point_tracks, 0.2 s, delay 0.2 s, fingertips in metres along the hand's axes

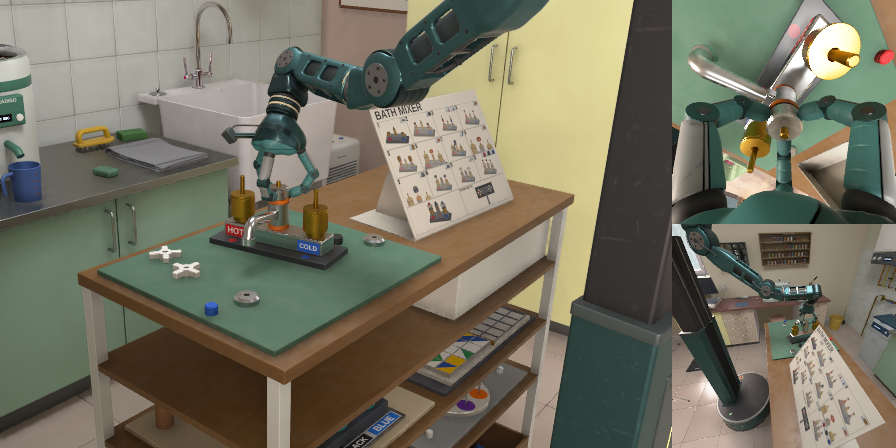R -108 -51 1404, -4 93 36, 37 -32 87, 36, tips 0 -26 137, 24 14 137, -23 13 137. Base. Camera 568, 4 -94 -35
0: (278.4, 134.3, 1.361)
1: (271.1, 200.5, 1.379)
2: (284.1, 191.9, 1.428)
3 thumb: (0.000, -0.026, 0.137)
4 index: (0.024, 0.014, 0.137)
5 middle: (-0.023, 0.013, 0.137)
base: (0.000, 0.000, 0.000)

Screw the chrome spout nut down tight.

0: (277.9, 133.8, 1.360)
1: (274.6, 199.0, 1.384)
2: (279.9, 192.6, 1.421)
3 thumb: (0.000, -0.022, 0.134)
4 index: (0.014, 0.009, 0.132)
5 middle: (-0.014, 0.008, 0.132)
